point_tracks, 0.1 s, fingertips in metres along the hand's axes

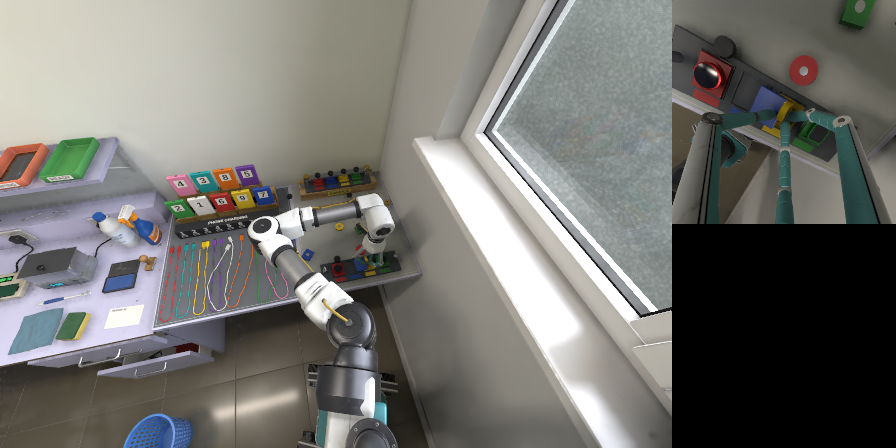R 135 156 1046, -1 56 83, 98 -15 12, 15, tips 0 -22 197, 12 7 198, -3 4 198. Base. Head -84 56. Camera 997, 0 -56 -83
0: (371.8, 247.1, 0.947)
1: (363.9, 261.8, 1.044)
2: (372.0, 260.3, 1.048)
3 thumb: (0.000, -0.022, 0.197)
4 index: (0.012, 0.007, 0.198)
5 middle: (-0.003, 0.004, 0.198)
base: (0.000, 0.000, 0.000)
head: (-1.463, 0.978)

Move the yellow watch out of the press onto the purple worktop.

0: (370.3, 247.3, 0.956)
1: (362.7, 261.9, 1.053)
2: (371.3, 260.3, 1.057)
3 thumb: (0.000, -0.024, 0.199)
4 index: (0.014, 0.008, 0.199)
5 middle: (-0.007, 0.004, 0.199)
head: (-1.461, 0.978)
